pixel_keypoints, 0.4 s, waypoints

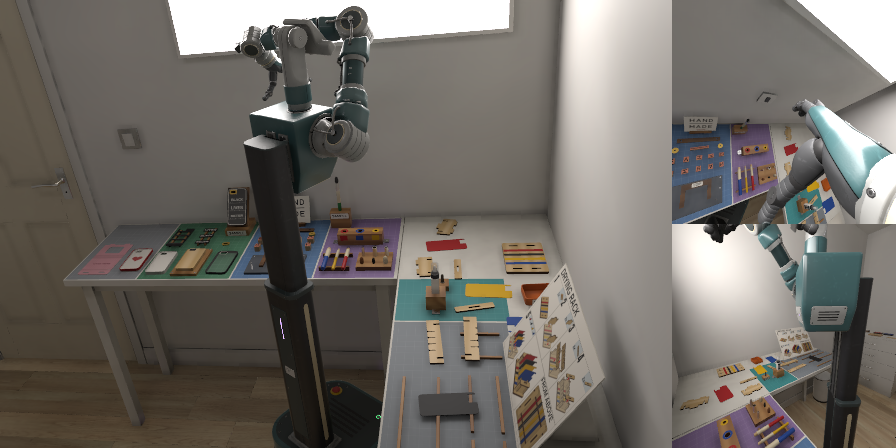R -168 -423 1963, 11 88 46, 70 -39 60, 96, tips 15 -36 106, 21 130 107, 4 130 108, -13 131 105, -31 125 83. Base. Camera 1115, -11 -88 -46

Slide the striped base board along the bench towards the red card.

R480288503470348507498334501t500500500i500499501m500500500r500500500l500500499 B500500500
